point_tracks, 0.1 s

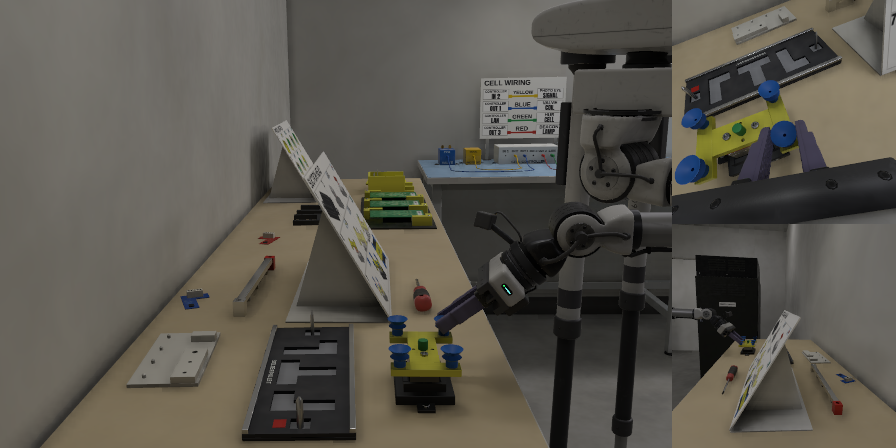R 162 140 998, -75 60 30, 22 -20 95, 28. Base. Camera 436, -2 -98 -21
0: (513.0, 271.6, 0.962)
1: (444.5, 324.0, 0.975)
2: (446.6, 313.2, 1.021)
base: (0.000, 0.000, 0.000)

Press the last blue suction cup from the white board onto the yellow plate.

0: (513.1, 271.6, 0.962)
1: (445.2, 320.6, 0.988)
2: (446.1, 316.0, 1.008)
